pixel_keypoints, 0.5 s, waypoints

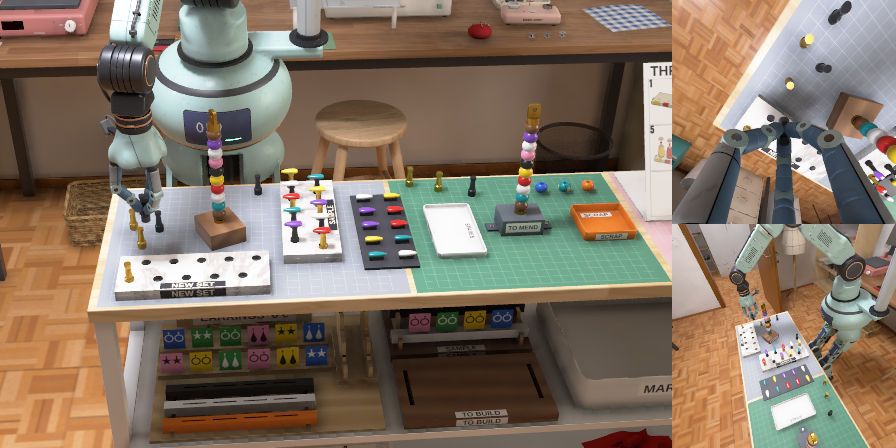R -331 -35 1617, -1 83 55, 97 -12 20, 4, tips 0 -9 146, 8 5 146, -10 6 146. Base. Camera 965, 1 -84 -54

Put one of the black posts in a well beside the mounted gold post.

R300424493302516493313513493t500511494i485491490m514492491 B500500500
